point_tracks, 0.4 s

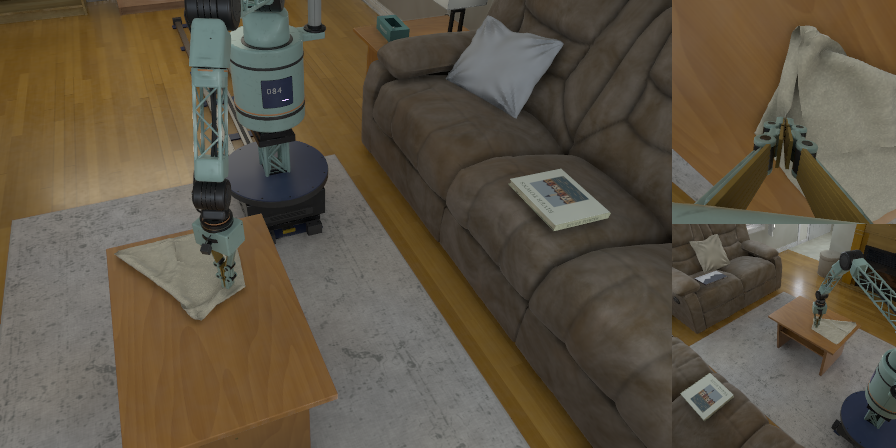R -333 173 1613, -2 74 67, -89 -32 33, 1. Base. Camera 1688, 1 -75 -67
0: (221.6, 251.6, 1.533)
1: (229.3, 280.5, 1.610)
2: (223.6, 278.1, 1.616)
base: (0.000, 0.000, 0.000)

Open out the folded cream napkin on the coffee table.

0: (221.7, 252.3, 1.535)
1: (229.3, 281.2, 1.612)
2: (223.9, 278.9, 1.618)
